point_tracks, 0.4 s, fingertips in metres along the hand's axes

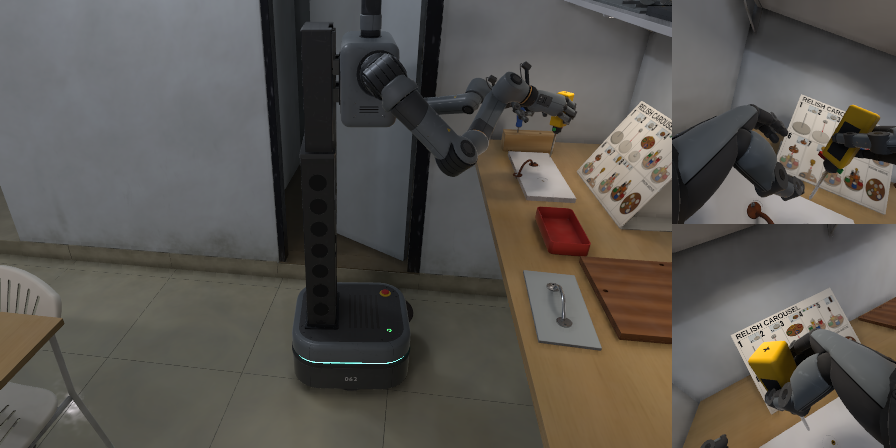R 731 -365 1595, 63 20 75, 68 33 -66, 36, tips 22 18 124, 26 71 125, 6 70 124, -15 69 121. L 690 -378 1711, 44 78 -44, -90 36 -26, 69, tips 17 -4 123, 27 -89 125, 6 -89 125, -13 -40 66. Base. Camera 702, -1 -88 -48
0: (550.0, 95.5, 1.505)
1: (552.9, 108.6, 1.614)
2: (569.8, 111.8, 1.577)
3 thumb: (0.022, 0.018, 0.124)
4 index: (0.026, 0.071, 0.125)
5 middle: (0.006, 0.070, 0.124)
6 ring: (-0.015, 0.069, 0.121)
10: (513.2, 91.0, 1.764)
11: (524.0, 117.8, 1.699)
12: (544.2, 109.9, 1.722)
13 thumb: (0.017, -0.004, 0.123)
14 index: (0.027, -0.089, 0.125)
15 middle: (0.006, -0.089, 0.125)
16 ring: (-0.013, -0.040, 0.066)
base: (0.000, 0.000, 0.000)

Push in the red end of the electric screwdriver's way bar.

0: (550.0, 95.3, 1.505)
1: (554.8, 108.8, 1.609)
2: (567.3, 111.1, 1.582)
3 thumb: (0.024, 0.048, 0.116)
4 index: (0.025, 0.054, 0.120)
5 middle: (0.006, 0.061, 0.120)
6 ring: (-0.015, 0.065, 0.120)
10: (518.1, 94.6, 1.724)
11: (533.0, 117.2, 1.642)
12: (550.7, 113.1, 1.681)
14 index: (0.028, -0.089, 0.125)
